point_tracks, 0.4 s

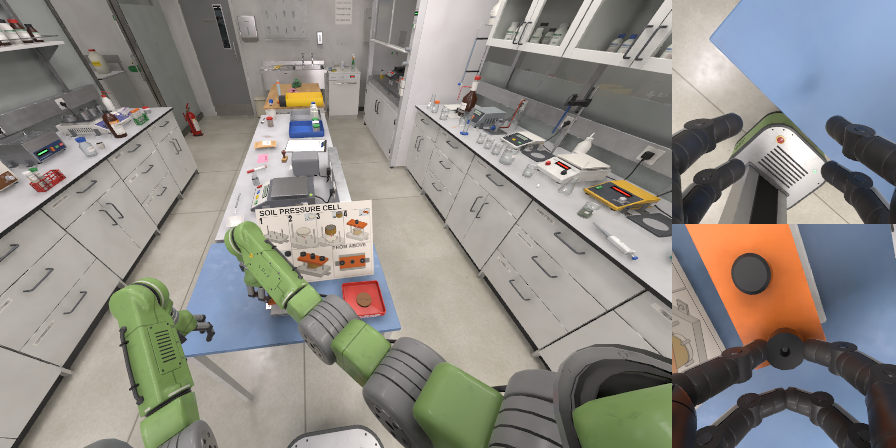R -232 222 746, 0 73 68, -21 67 -71, 19, tips 19 -16 145, 18 19 145, -18 5 141, -18 -4 141. L -409 345 641, 0 73 68, 62 -53 58, 57, tips 18 36 146, 18 -37 146, -18 -36 146, -18 36 146. Base. Camera 765, 0 -73 -68
0: (256.4, 268.4, 0.664)
1: (267.7, 284.6, 0.760)
2: (262.6, 294.9, 0.732)
3: (0.019, -0.016, 0.145)
4: (0.018, 0.019, 0.145)
5: (-0.018, 0.005, 0.141)
6: (-0.018, -0.004, 0.141)
10: (171.1, 325.9, 0.560)
11: (204.7, 332.7, 0.663)
12: (178.3, 355.3, 0.619)
13: (0.018, 0.036, 0.146)
14: (0.018, -0.037, 0.146)
15: (-0.018, -0.036, 0.146)
16: (-0.018, 0.036, 0.146)
base: (0.000, 0.000, 0.000)

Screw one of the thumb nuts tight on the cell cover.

0: (261.1, 265.1, 0.672)
1: (273.0, 285.2, 0.758)
2: (265.8, 287.8, 0.751)
3: (0.019, 0.018, 0.125)
4: (0.019, -0.029, 0.112)
5: (-0.018, -0.030, 0.116)
6: (-0.018, 0.029, 0.116)
10: (171.0, 326.0, 0.559)
11: (204.7, 332.7, 0.663)
12: (178.2, 355.4, 0.619)
15: (-0.018, -0.037, 0.146)
16: (-0.018, 0.037, 0.146)
